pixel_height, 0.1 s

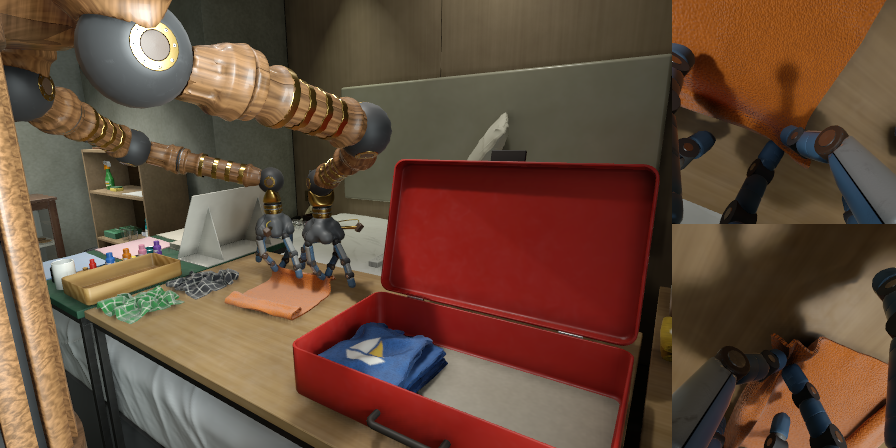R -51 448 1245, 0 100 0, -74 0 -67, 1, tips 0 -10 178, 116 0 177, 0 11 179, -116 0 177. L -210 449 1340, 0 100 1, -74 1 -67, 2, tips 0 9 179, 117 0 176, 0 -13 179, -116 0 177. Base. Camera 502, -1 23 97, 100 4 0

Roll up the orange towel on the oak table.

R321269072499500500499t500514491i500500500m500479486r500500500 L273261071500500500498t500484490i499500500m499523486r500500500 B500500500
